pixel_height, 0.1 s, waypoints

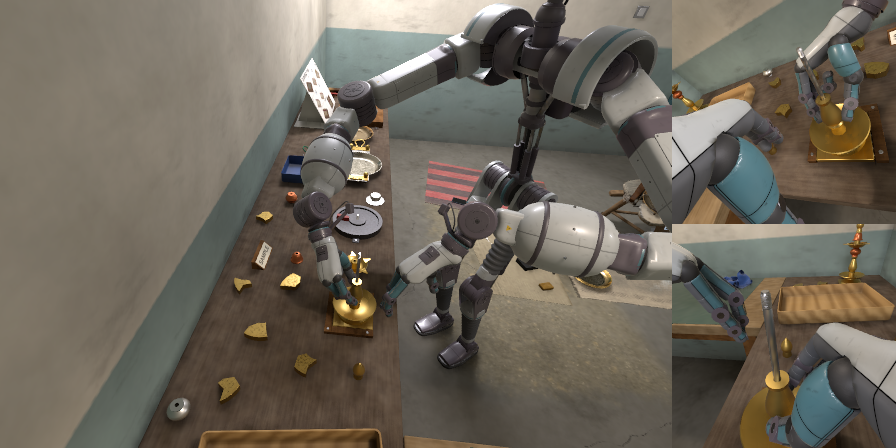R 74 752 669, 56 82 -12, -21 0 -98, 18, tips 23 30 153, 24 81 155, 9 56 79. L 212 696 614, 0 100 0, 90 0 43, 119, tips 22 14 152, 30 -130 154, 6 -130 154. Base. Camera 839, 2 61 79, 100 -4 0

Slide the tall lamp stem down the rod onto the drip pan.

R352293086500500500486t501506499i501494499m500499501 L410296143500500500500 B500500500
